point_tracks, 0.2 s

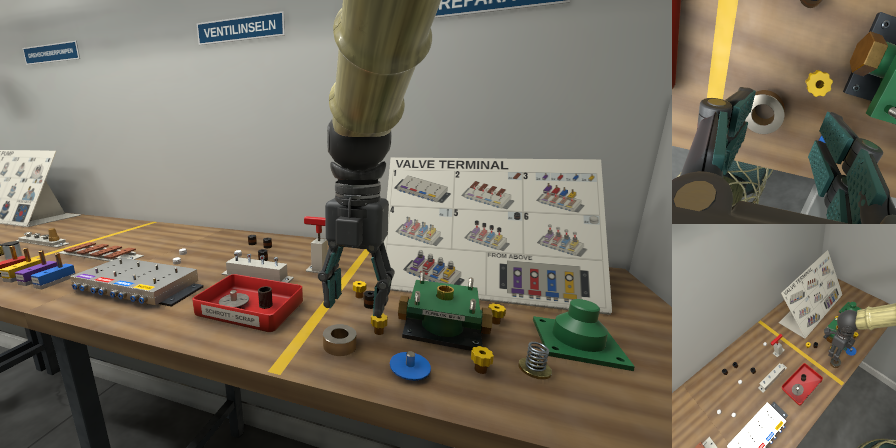R 31 108 506, 0 97 26, 94 8 -33, 63. Base. Camera 321, -1 -96 -26
0: (356.4, 217.5, 0.475)
1: (329.8, 290.1, 0.519)
2: (382.5, 298.5, 0.492)
base: (0.000, 0.000, 0.000)

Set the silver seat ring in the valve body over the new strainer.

0: (342.3, 233.6, 0.476)
1: (316.5, 304.6, 0.520)
2: (368.4, 314.1, 0.493)
